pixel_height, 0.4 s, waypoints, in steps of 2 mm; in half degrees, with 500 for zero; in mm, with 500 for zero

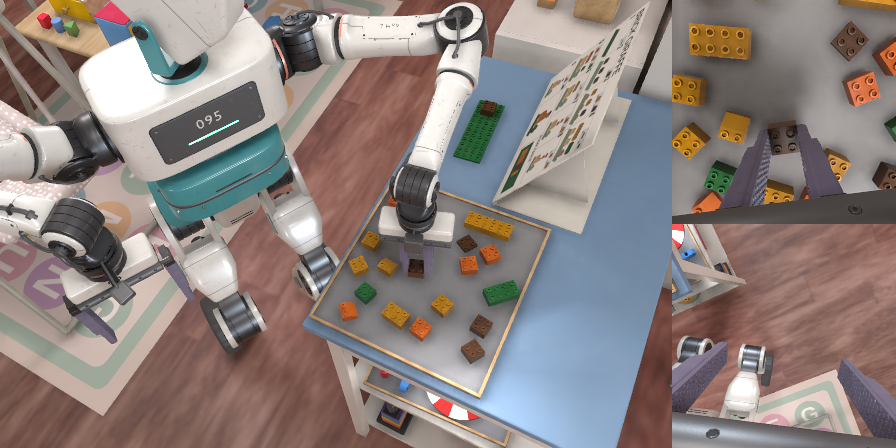R -405 839 415, 0 100 0, -86 0 -50, 128. L 46 1015 574, 1 100 0, 98 -1 -21, 30. Camera 1829, -9 82 56, 99 11 0

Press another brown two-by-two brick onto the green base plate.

R149312495 L442202410500510500470
